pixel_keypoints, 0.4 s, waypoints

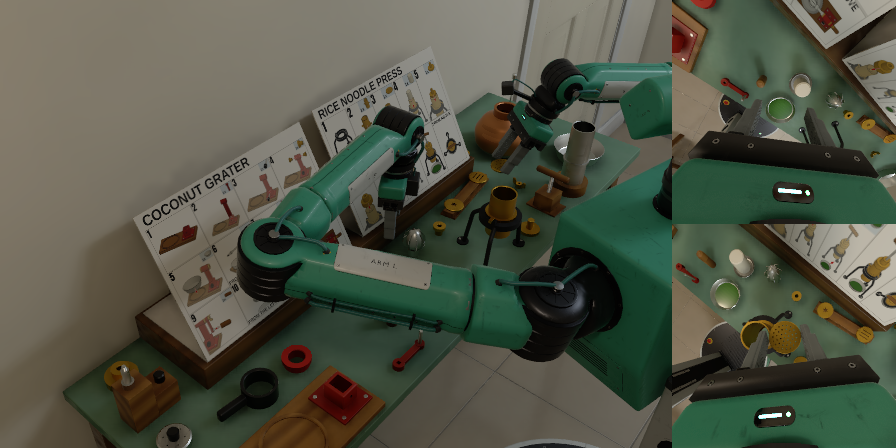R 359 -136 1577, -47 73 50, -14 -62 77, 48. L 109 -6 1423, 0 77 64, 20 -62 75, 64. Base. Camera 1111, 0 -78 -63

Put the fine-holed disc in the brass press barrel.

R703365483677447478662422474 L558419500 B500500500
